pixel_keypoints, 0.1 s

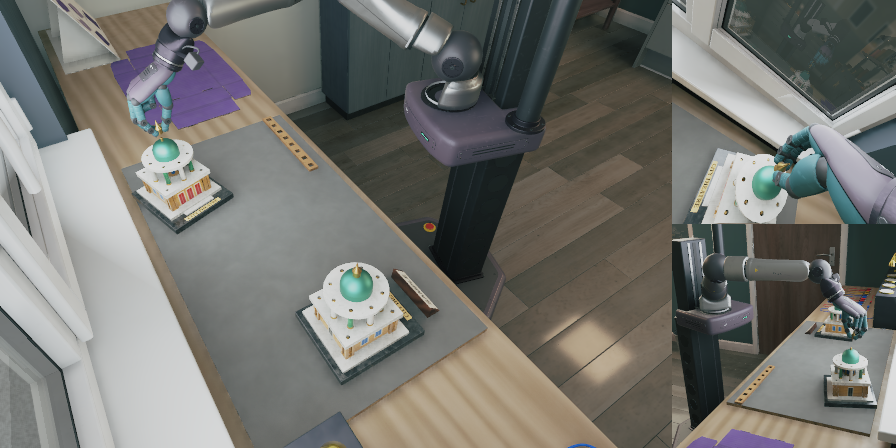R -383 -208 984, -2 69 72, -86 36 -37, 7, tips 15 36 125, 24 58 125, 6 56 125, -10 41 60, -21 40 54. Base. Camera 798, -1 -69 -73

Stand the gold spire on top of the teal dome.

R307278521327351518318355521t500505499i499499500m500497498r500500500l500500500
